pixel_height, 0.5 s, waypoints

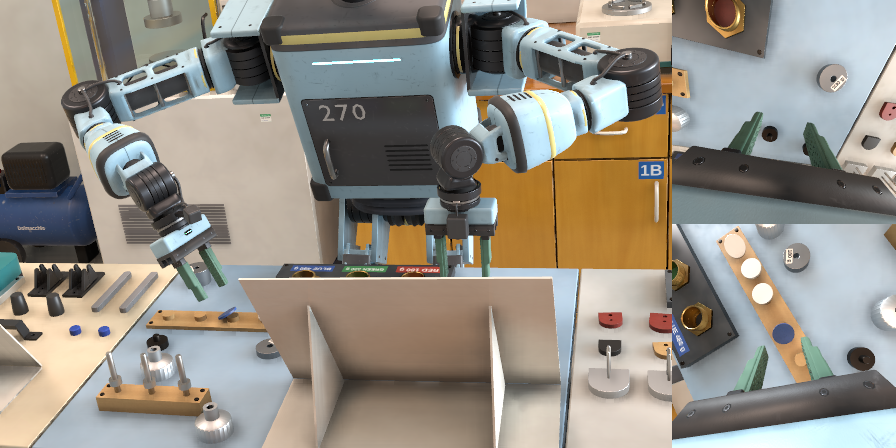R -326 794 1571, 38 89 -24, -55 1 -83, 47. L 121 752 1447, -1 100 0, 96 1 -27, 58. Base. Camera 862, -5 41 91, 99 12 0

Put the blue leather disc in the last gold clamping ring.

R224308027499500499500 L464269110
